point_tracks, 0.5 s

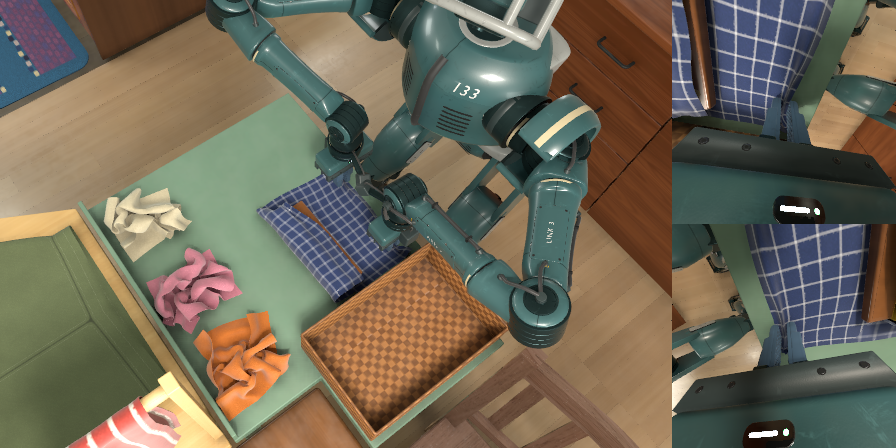R 12 -96 1367, -4 42 91, -80 53 -28, 10. L 112 35 1311, -4 41 91, 79 -55 28, 10. Base. Camera 1212, 4 -42 -91
0: (343.7, 147.1, 1.258)
1: (346.5, 173.5, 1.371)
2: (335.0, 180.9, 1.362)
10: (398.2, 215.5, 1.201)
11: (396.4, 236.4, 1.315)
12: (384.8, 244.7, 1.306)
base: (0.000, 0.000, 0.000)

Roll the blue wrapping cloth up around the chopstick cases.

0: (340.9, 149.5, 1.259)
1: (342.0, 177.0, 1.370)
2: (334.3, 181.9, 1.365)
10: (396.0, 218.0, 1.202)
11: (392.4, 240.1, 1.314)
12: (384.7, 245.6, 1.309)
